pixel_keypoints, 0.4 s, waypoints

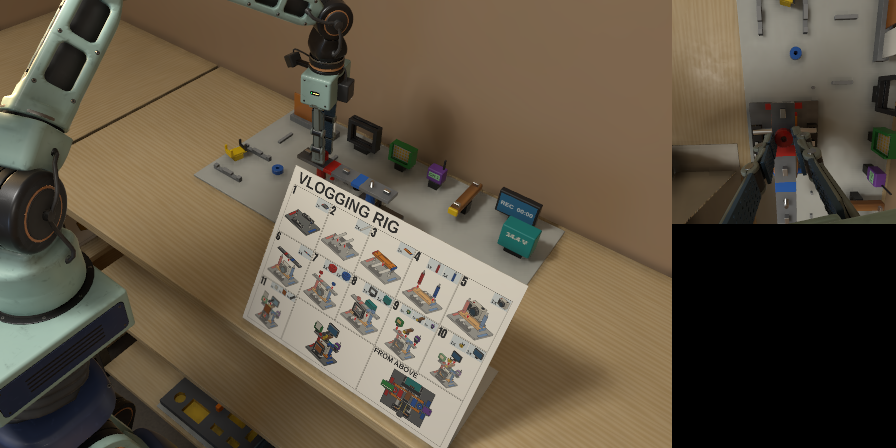R -27 -151 1246, -5 73 68, 40 -61 68, 26. Base. Camera 912, 5 -73 -69

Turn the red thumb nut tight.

R487309499480386510490385488 B500500500
